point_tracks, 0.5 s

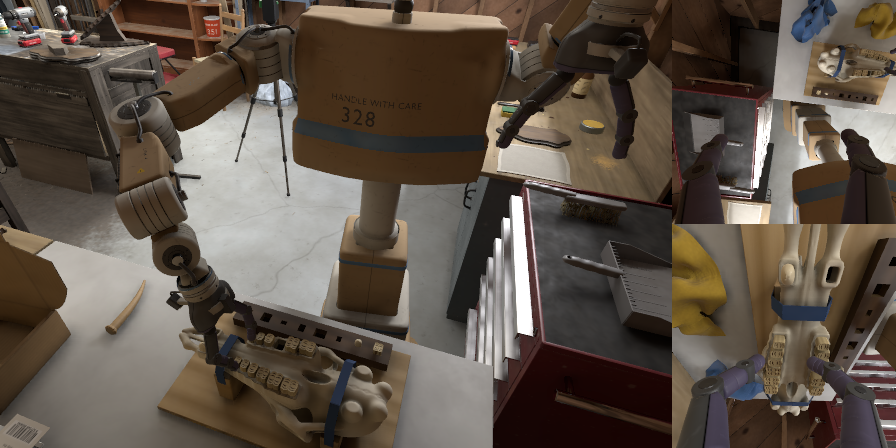R -172 227 711, 30 81 50, 31 -58 75, 48, tips 0 -30 146, 0 34 147. L 302 -107 523, -3 78 62, -99 -11 10, 126, tips 0 75 146, 0 -74 147. Base. Camera 806, 3 -78 -62
0: (209.6, 301.3, 0.651)
1: (230.3, 364.4, 0.686)
2: (248.9, 333.7, 0.737)
3: (0.000, -0.030, 0.146)
4: (0.000, 0.034, 0.147)
10: (602.5, 46.8, 0.449)
11: (505.1, 137.5, 0.530)
12: (619.8, 147.8, 0.516)
13: (0.000, 0.075, 0.146)
14: (0.000, -0.074, 0.147)
base: (0.000, 0.000, 0.000)

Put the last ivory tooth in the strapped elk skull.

0: (274.9, 277.9, 0.690)
1: (291.7, 337.8, 0.727)
2: (304.5, 312.1, 0.774)
3: (0.000, -0.031, 0.146)
4: (0.000, 0.030, 0.147)
10: (603.0, 47.0, 0.449)
11: (505.5, 137.6, 0.530)
12: (620.2, 148.0, 0.516)
